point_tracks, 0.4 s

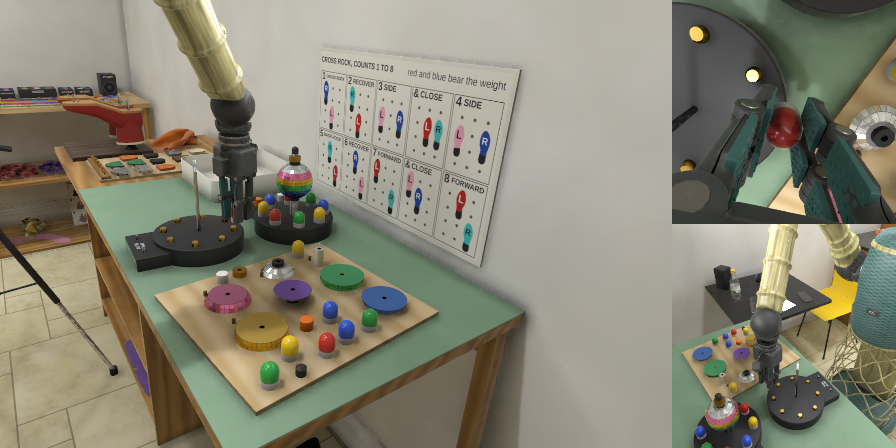R -219 -29 1007, -5 91 40, 81 27 -52, 24. Camera 1305, 5 -92 -39
0: (234.2, 157.5, 0.958)
1: (229.6, 207.6, 1.018)
2: (243.4, 212.7, 0.995)

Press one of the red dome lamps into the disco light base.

0: (222.1, 161.2, 0.951)
1: (221.4, 212.9, 1.004)
2: (227.6, 215.3, 0.993)
